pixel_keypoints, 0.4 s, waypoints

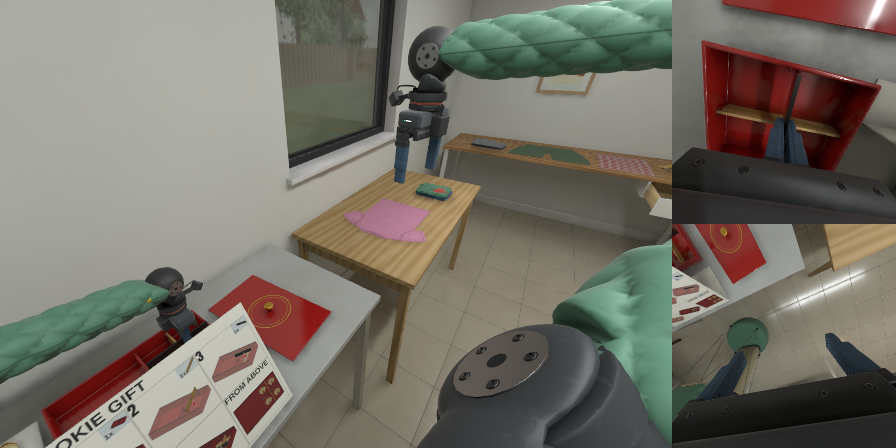R 172 -117 597, 0 86 51, 71 -35 60, 110. L -443 335 823, -1 86 50, 81 30 -50, 4. Base. Head -45 30. Camera 1590, 0 -86 -51

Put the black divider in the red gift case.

R588328501561429501594408501 L342627513354671514351668509 B500500500
